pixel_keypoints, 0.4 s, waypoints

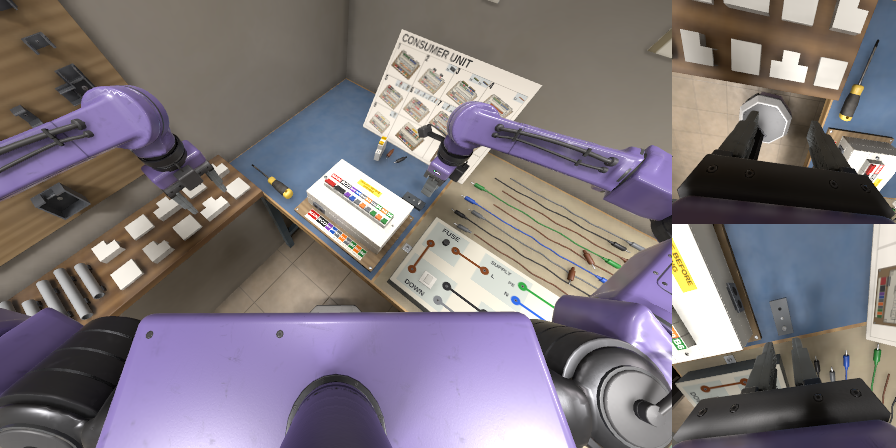R 264 -101 624, 0 44 90, 69 -65 32, 25. L -299 -64 514, 1 44 90, 66 -68 32, 69. Base. Head 0 64. Camera 618, 0 -44 -90

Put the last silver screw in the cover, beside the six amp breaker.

R602429615582472598589458596 L335403501 B500500500
